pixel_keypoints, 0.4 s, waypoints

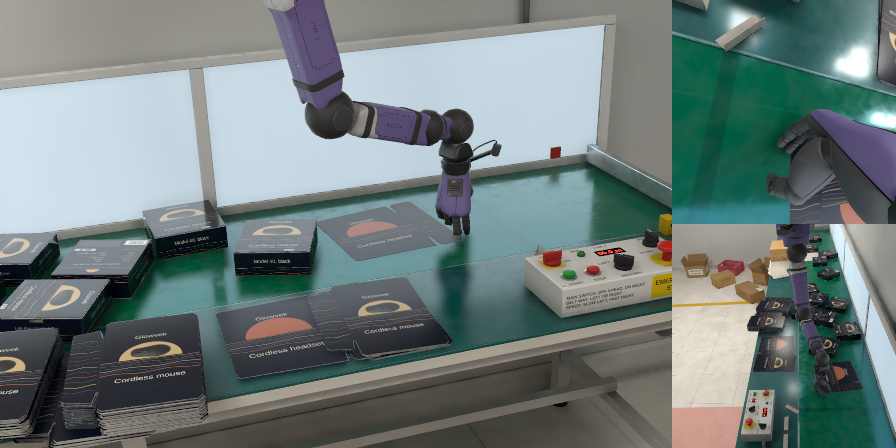R 292 -8 2039, 19 50 84, -16 86 -48, 39, tips 15 20 122, 24 73 123, 6 74 123, -9 31 79, -18 32 70. Base. Camera 822, -5 -92 -39

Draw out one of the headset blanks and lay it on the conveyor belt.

R621443496626466497624503496t500501500i501502501m500501500r500500500l500500501 B500500500
